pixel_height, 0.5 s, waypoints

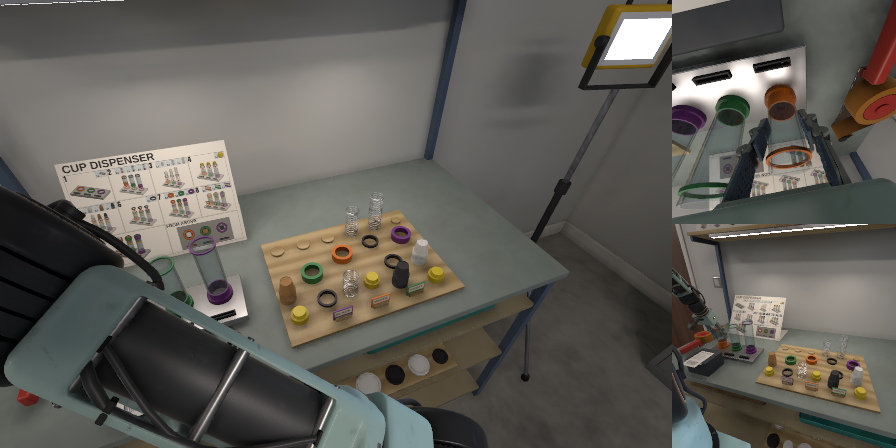R -465 594 435, -20 89 42, -90 0 -43, 50. Base. Camera 692, 0 65 76, 100 0 0

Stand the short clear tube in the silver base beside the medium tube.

R123300098500500499516 B500500500
